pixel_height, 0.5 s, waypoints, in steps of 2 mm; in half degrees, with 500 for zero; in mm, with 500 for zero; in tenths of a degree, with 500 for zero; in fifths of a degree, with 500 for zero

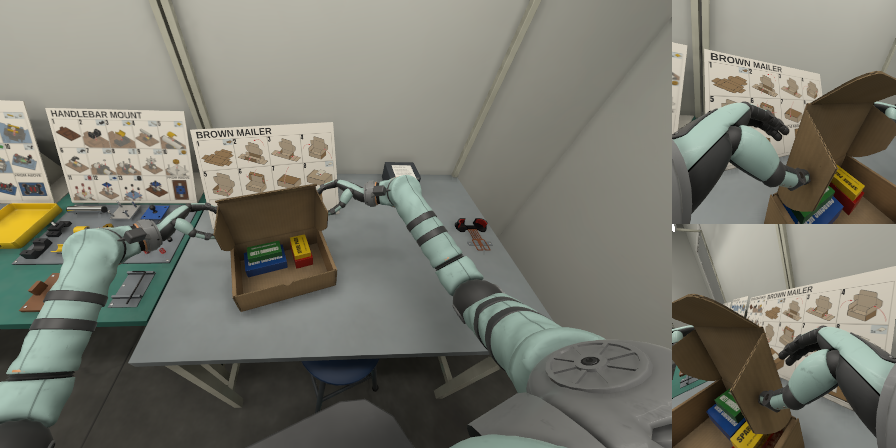R -19 417 477, -79 48 -38, -52 -19 83, 47, tips 12 11 105, 17 70 106, 4 71 105. L -262 417 396, 86 48 17, 9 19 -98, 51, tips 12 -8 105, 18 -71 105, 4 -72 105. Base. Head -22 40. Camera 1391, 3 72 70, 100 -4 0

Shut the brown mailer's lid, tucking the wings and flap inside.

R318216482526500510498t501498500i500497500m500496500 L226234482527500508466t502477496i500516498m500511499 B500500500
